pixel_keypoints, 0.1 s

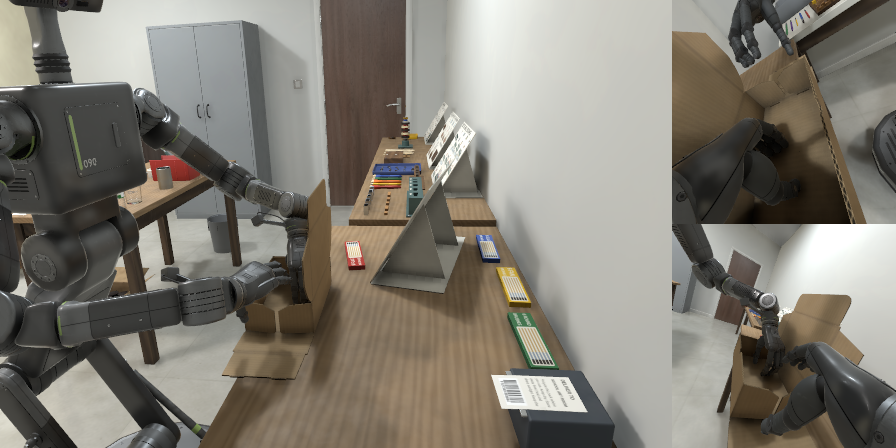R -159 150 948, 9 57 82, 49 -74 46, 91, tips 15 -5 124, 21 98 125, 4 103 125, -13 103 122, -28 102 104. L -98 172 1148, 0 96 30, -18 -29 94, 50, tips 15 -15 124, 22 -79 125, 4 -79 125, -13 -80 122, -28 -81 110. Base. Camera 535, -4 -95 -31

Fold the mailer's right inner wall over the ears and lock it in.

R396576429390639449425593433t500512500i500487500m500487500r500488500l500494503 L459539502459595506462616500t499497500i500500500m499493502r500500500l500500500 B500500500
